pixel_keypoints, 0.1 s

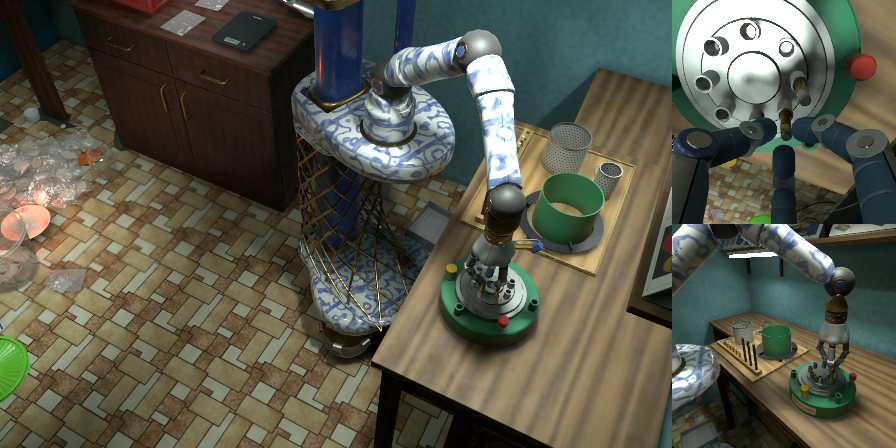R 346 124 1438, 3 66 75, -54 64 -55, 14, tips 0 -15 146, 13 8 146, -13 7 146. Base. Camera 1340, 0 -65 -76

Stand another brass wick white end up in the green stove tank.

R663501500657543502651561499t500499500i502501500m498501500
